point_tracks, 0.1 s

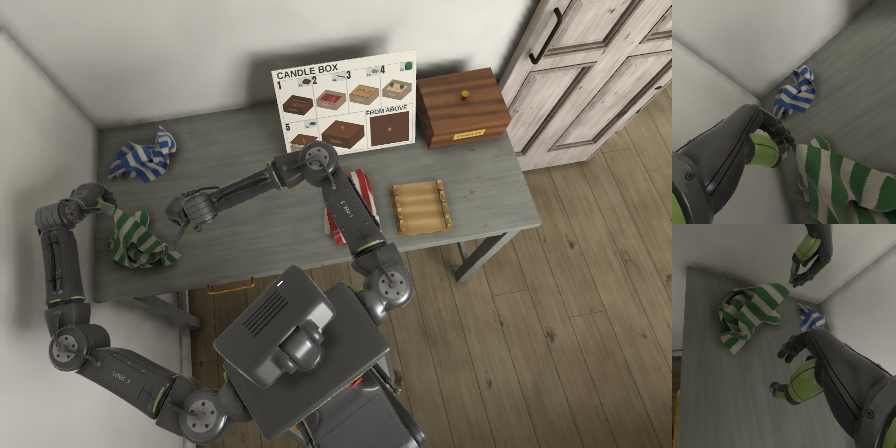R -408 1 1190, 2 36 93, -88 -43 19, 40, tips 15 19 125, 24 74 126, 6 74 125, -10 40 66, -22 40 59. L -624 -46 1184, 2 34 94, 14 93 -34, 0, tips 16 -46 122, 24 -53 125, 6 -50 123, -10 -43 56, -22 -42 51. Base. Camera 2052, -2 -36 -93
0: (171.8, 206.3, 1.078)
1: (196.9, 228.0, 1.185)
2: (179.4, 218.7, 1.196)
3: (0.015, 0.019, 0.125)
4: (0.024, 0.074, 0.126)
5: (0.006, 0.074, 0.125)
6: (-0.010, 0.040, 0.066)
7: (-0.022, 0.040, 0.059)
10: (84.3, 188.2, 1.071)
11: (109.0, 209.7, 1.180)
12: (109.3, 203.1, 1.187)
13: (0.016, -0.046, 0.122)
14: (0.024, -0.053, 0.125)
15: (0.006, -0.050, 0.123)
16: (-0.010, -0.043, 0.056)
17: (-0.022, -0.042, 0.051)
base: (0.000, 0.000, 0.000)

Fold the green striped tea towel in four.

0: (171.8, 206.3, 1.078)
1: (197.0, 228.1, 1.185)
2: (179.4, 218.7, 1.196)
4: (0.024, 0.074, 0.125)
7: (-0.021, 0.040, 0.059)
10: (85.5, 181.4, 1.076)
11: (110.1, 201.7, 1.187)
12: (110.1, 195.1, 1.193)
13: (0.018, -0.061, 0.115)
14: (0.021, -0.043, 0.121)
15: (0.006, -0.045, 0.120)
17: (-0.021, -0.041, 0.051)
base: (0.000, 0.000, -0.001)
